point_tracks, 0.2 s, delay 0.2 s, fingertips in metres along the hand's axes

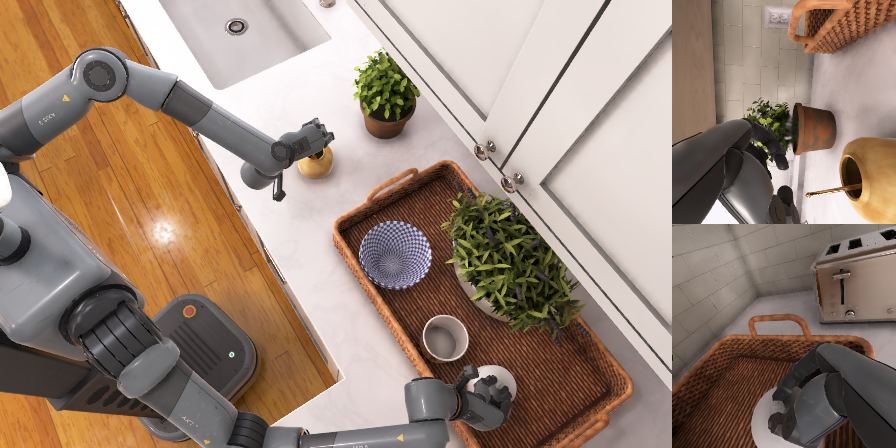R 336 341 1009, 52 -26 81, 60 79 -14, 4, tips 17 30 123, 24 58 125, 6 45 64, -14 43 57. L -61 -226 1214, -1 -48 88, -94 29 15, 8, tips 18 -29 107, 25 -64 109, 6 -44 75, -13 -41 66. Camera 1172, 1 -40 -92
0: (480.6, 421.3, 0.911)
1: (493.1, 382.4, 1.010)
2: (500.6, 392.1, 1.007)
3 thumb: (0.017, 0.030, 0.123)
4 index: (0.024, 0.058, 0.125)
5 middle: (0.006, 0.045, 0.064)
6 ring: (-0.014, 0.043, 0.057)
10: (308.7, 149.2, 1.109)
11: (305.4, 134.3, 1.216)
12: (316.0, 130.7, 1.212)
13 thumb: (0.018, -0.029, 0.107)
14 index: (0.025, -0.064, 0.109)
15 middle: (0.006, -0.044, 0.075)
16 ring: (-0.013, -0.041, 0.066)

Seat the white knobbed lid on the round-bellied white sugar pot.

0: (479.1, 421.4, 0.919)
1: (492.4, 383.6, 1.018)
2: (498.5, 391.6, 1.015)
3 thumb: (0.020, 0.044, 0.119)
4 index: (0.023, 0.046, 0.120)
6 ring: (-0.013, 0.042, 0.057)
10: (308.7, 149.3, 1.109)
11: (305.4, 134.4, 1.216)
12: (316.1, 130.8, 1.212)
13 thumb: (0.018, -0.028, 0.108)
